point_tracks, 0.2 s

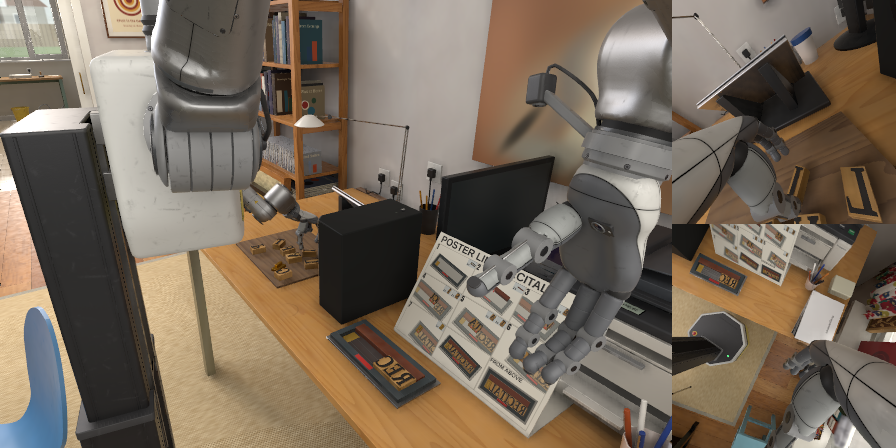R 146 81 372, -74 68 -2, 57 64 52, 104, tips 9 -10 133, 25 112 135, 7 113 135, -11 113 131. L -93 70 1569, 2 91 42, -74 30 -61, 59, tips 12 -13 134, 25 -88 135, 7 -88 135, -11 -43 71. Base. Camera 750, 0 -92 -40
0: (605.0, 223.1, 0.374)
1: (474.9, 276.0, 0.340)
2: (528.1, 351.6, 0.404)
3: (0.009, -0.010, 0.133)
4: (0.025, 0.112, 0.135)
5: (0.007, 0.113, 0.135)
6: (-0.011, 0.113, 0.131)
10: (307.9, 211.9, 1.518)
11: (300.8, 245.7, 1.545)
12: (317.6, 238.7, 1.593)
13: (0.012, -0.013, 0.134)
14: (0.025, -0.088, 0.135)
15: (0.007, -0.088, 0.135)
16: (-0.011, -0.043, 0.071)
base: (0.000, 0.000, 0.000)

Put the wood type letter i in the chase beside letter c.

0: (605.1, 223.0, 0.374)
1: (474.9, 275.9, 0.340)
2: (528.0, 351.4, 0.404)
10: (307.0, 211.8, 1.519)
11: (298.9, 244.5, 1.554)
12: (319.1, 239.7, 1.583)
14: (0.025, -0.089, 0.135)
